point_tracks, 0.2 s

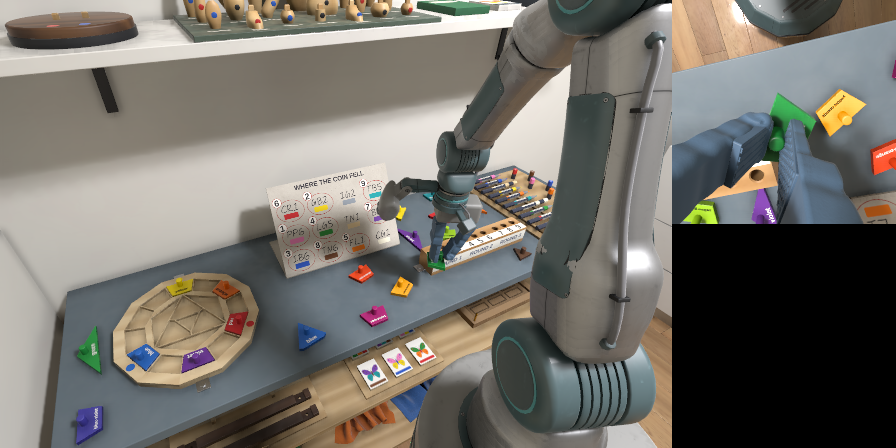R 225 68 828, -2 80 59, -100 -4 3, 11. Base. Camera 1467, 1 -80 -59
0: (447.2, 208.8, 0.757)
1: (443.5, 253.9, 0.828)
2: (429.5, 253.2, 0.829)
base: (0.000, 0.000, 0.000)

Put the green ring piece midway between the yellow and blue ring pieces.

0: (416.6, 211.6, 0.749)
1: (413.7, 256.1, 0.823)
2: (401.6, 258.0, 0.816)
